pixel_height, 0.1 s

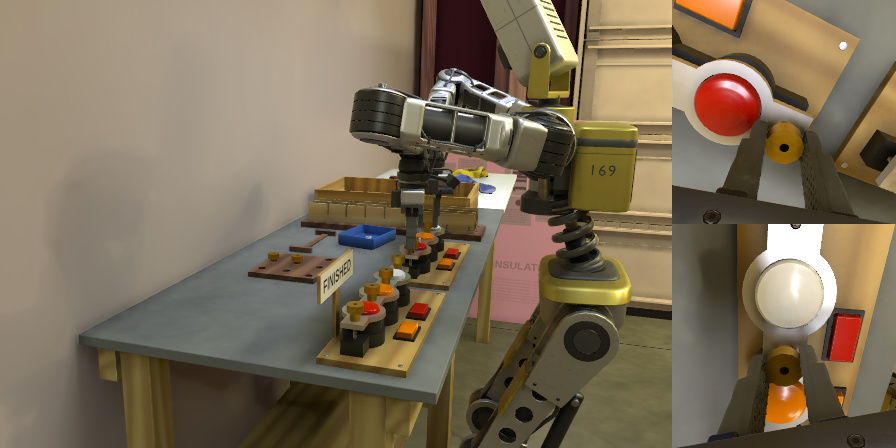R 226 325 1450, 0 100 1, 100 0 -2, 25. L 163 329 1268, -1 100 0, -13 0 -99, 26. Base. Camera 417, 0 22 97, 100 0 0

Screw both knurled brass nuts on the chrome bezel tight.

R427221092499476500515 L410241089500477500510 B500500500
